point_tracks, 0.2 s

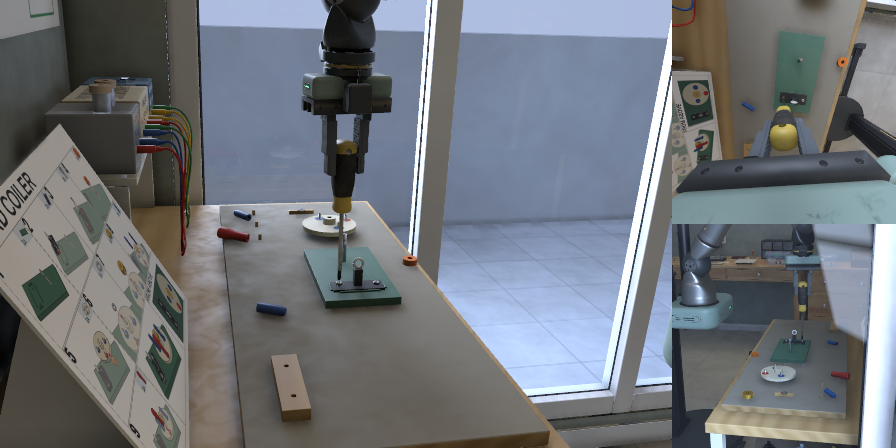R 11 -81 894, -4 94 33, 92 -10 38, 31. Base. Camera 429, 3 -95 -32
0: (346.7, 74.2, 0.855)
1: (325.8, 165.0, 0.884)
2: (360.1, 162.7, 0.904)
base: (0.000, 0.000, 0.000)

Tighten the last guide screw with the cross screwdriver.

0: (346.5, 74.9, 0.855)
1: (331.6, 166.7, 0.880)
2: (354.0, 162.4, 0.908)
